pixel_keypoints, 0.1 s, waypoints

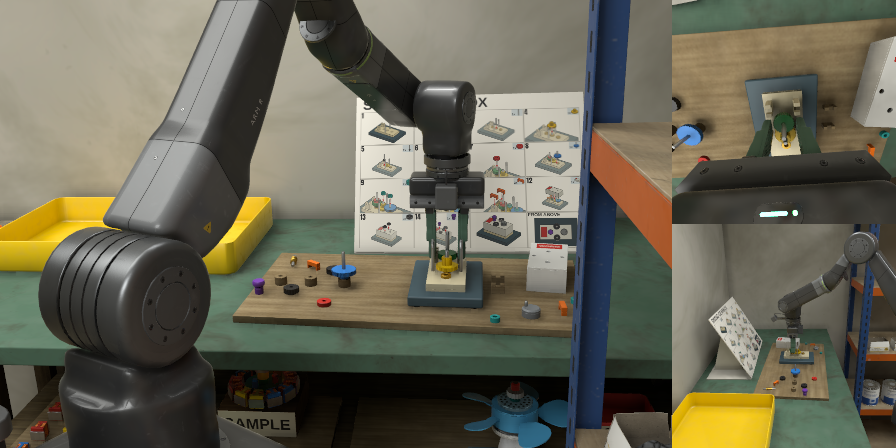R 173 40 1188, 4 95 29, 98 1 -18, 33. Base. Camera 467, -4 -95 -30

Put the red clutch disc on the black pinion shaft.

R609387490593500490624501491 B500500500
